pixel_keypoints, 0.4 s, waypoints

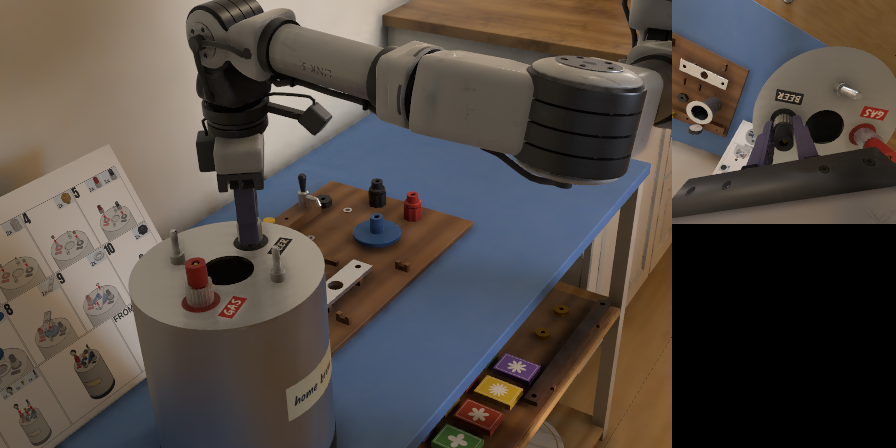R -97 2 981, 4 86 51, 7 51 -86, 25. Base. Camera 776, -5 -86 -51

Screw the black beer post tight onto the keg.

R403353501420496487405505514 B500500500
